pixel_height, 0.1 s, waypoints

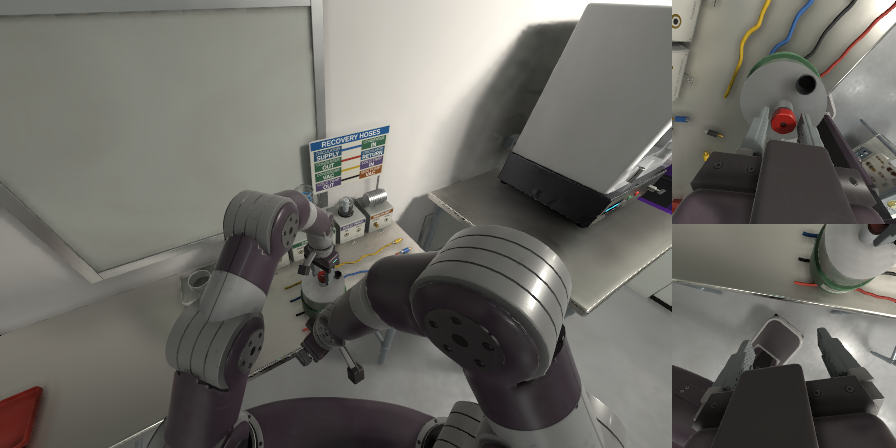R -43 619 248, -24 95 22, 68 0 74, 91. L -41 661 467, 0 100 -1, 79 -1 -62, 43. Base. Camera 817, 0 69 73, 100 0 0

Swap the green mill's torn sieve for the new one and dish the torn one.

R317341198 L322275156501578499500 B501500500
